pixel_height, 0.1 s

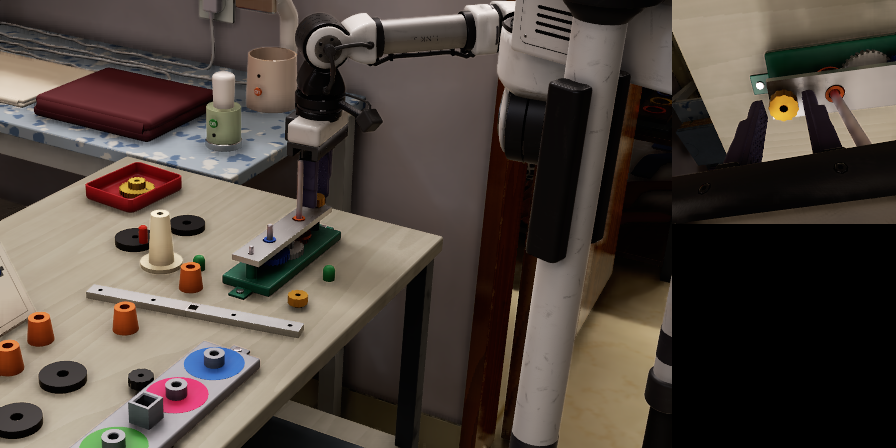R -4 645 1468, -1 100 0, -38 0 -92, 34. Base. Camera 716, 2 43 90, 100 -4 0

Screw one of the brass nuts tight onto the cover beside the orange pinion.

R315192070500501500466
